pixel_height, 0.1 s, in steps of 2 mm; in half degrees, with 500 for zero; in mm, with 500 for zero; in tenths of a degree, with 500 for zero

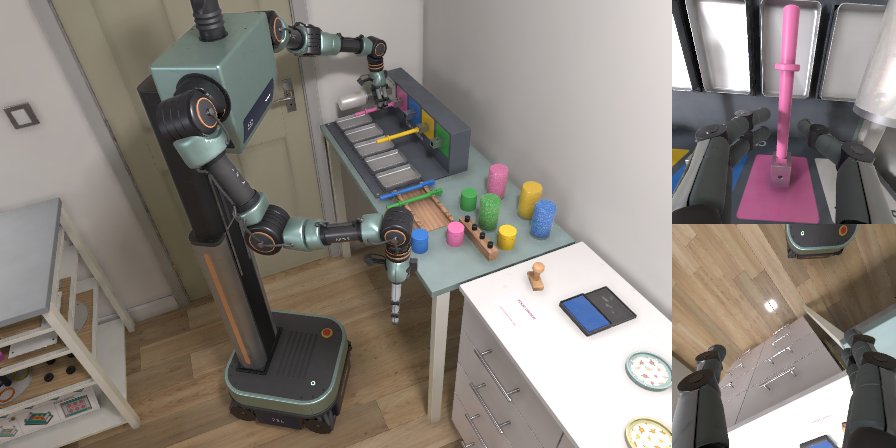R 58 988 820, 0 100 0, 22 0 98, 126, tips 0 -75 146, 12 74 147, -12 74 147. L 73 998 1835, 2 100 -1, -34 2 94, 30, tips 0 24 146, 12 -23 147, -12 -23 146. Base. Camera 1976, -7 66 74, 99 10 0

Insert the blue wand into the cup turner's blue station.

R398294494500500500500t500500500i500500500m500500500 L380100502501500501504t500503500i500498500m500498500 B500500500
